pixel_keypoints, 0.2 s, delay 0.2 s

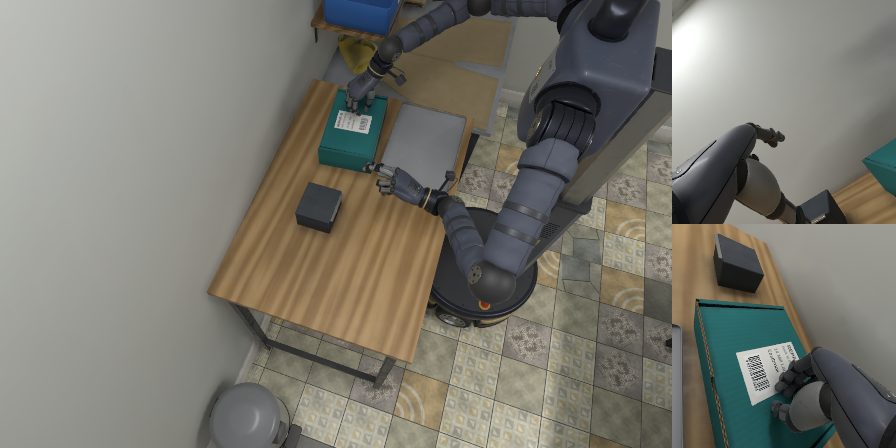R 87 -382 1457, 6 44 90, -90 42 -15, 12, tips 15 33 124, 21 59 125, 4 60 125, -12 61 122, -27 63 109. L 115 -124 1230, -79 -6 61, 48 56 68, 96, tips 15 12 123, 24 -106 124, 6 -106 125, -10 -40 66, -21 -39 60. Base. Camera 1217, -1 -46 -89

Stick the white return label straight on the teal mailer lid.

R533294501538328501528336500t500500500i500502501r500500500l500501500 L577433500t500500500i500500500m500500500r500500499l500500500
